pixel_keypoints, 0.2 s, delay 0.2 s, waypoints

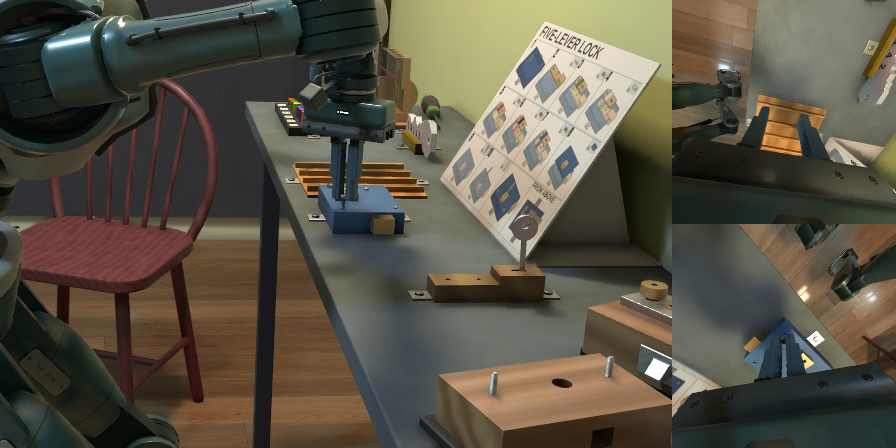R 12 -45 1467, -6 96 29, -93 -15 33, 8. L -9 -239 1786, -6 95 29, 99 0 17, 41. Base. Camera 438, 5 -96 -29

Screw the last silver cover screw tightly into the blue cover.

R511321502515457503500455501 L497162500512277500475275500 B499500500
